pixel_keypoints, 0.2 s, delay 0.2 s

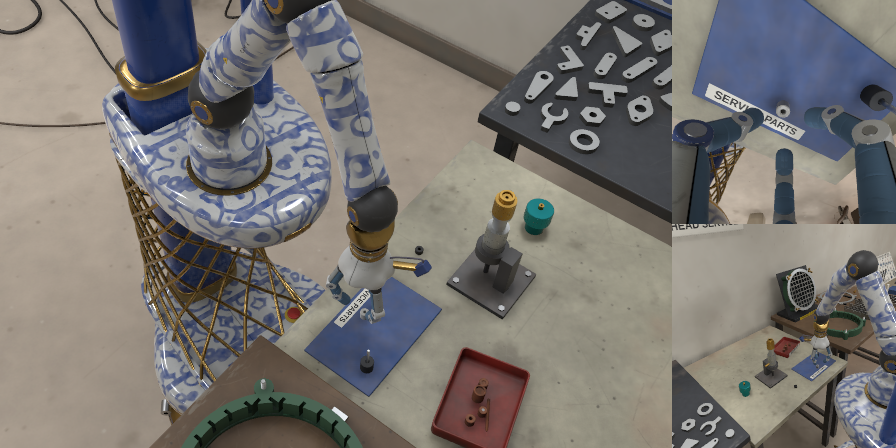R 47 131 1376, -3 62 78, -62 61 -50, 43, tips 0 -30 147, 26 14 146, -25 15 146. Base. Camera 1213, 2 -62 -78

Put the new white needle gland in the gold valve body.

R532555505539596505516635503i500500500m500500500 B500500500
